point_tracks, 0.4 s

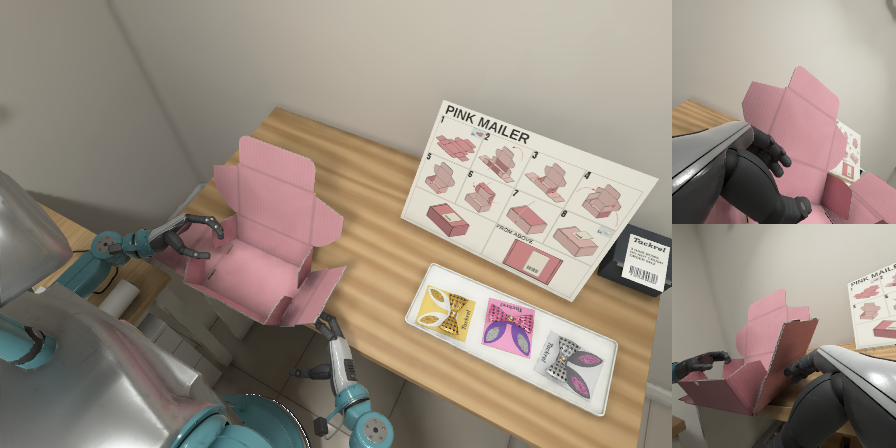R -66 244 849, -77 -12 62, 31 -93 20, 96, tips 15 -12 123, 21 106 124, 4 106 125. L -278 45 930, 90 42 -9, -43 85 -32, 40, tips 18 -19 124, 21 -76 125, 4 -72 124. Base. Camera 873, -6 -55 -83
0: (349.4, 361.9, 0.775)
1: (293.4, 370.7, 0.838)
2: (312.0, 314.8, 0.861)
3: (0.015, -0.012, 0.123)
4: (0.021, 0.106, 0.124)
5: (0.004, 0.106, 0.125)
10: (164.5, 220.5, 0.941)
11: (203.8, 254.7, 0.921)
12: (217.8, 231.5, 0.940)
13: (0.018, -0.019, 0.124)
14: (0.021, -0.076, 0.125)
15: (0.004, -0.072, 0.124)
base: (0.000, 0.000, 0.000)

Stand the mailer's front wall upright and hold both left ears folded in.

0: (349.5, 361.7, 0.775)
1: (293.5, 370.6, 0.838)
2: (312.1, 314.6, 0.861)
5: (0.004, 0.106, 0.126)
10: (165.3, 222.7, 0.945)
11: (199.2, 264.8, 0.917)
12: (222.9, 226.9, 0.950)
13: (0.013, 0.008, 0.122)
14: (0.021, -0.088, 0.125)
15: (0.003, -0.090, 0.126)
